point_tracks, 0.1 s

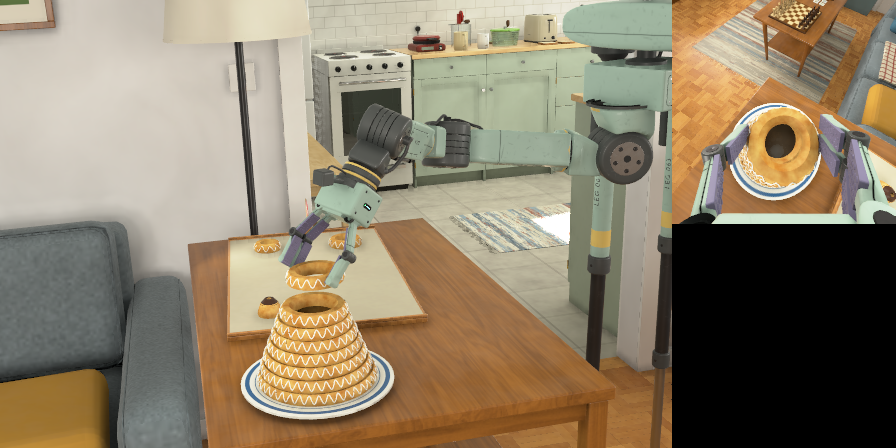R -36 69 1226, -46 88 -12, -68 -26 69, 85. Base. Camera 614, -5 -96 -29
0: (347.1, 199.6, 1.240)
1: (334.4, 278.5, 1.189)
2: (289.6, 258.0, 1.262)
base: (0.000, 0.000, 0.000)

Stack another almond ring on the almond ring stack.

0: (345.4, 211.7, 1.236)
1: (331.9, 291.0, 1.185)
2: (287.3, 269.9, 1.255)
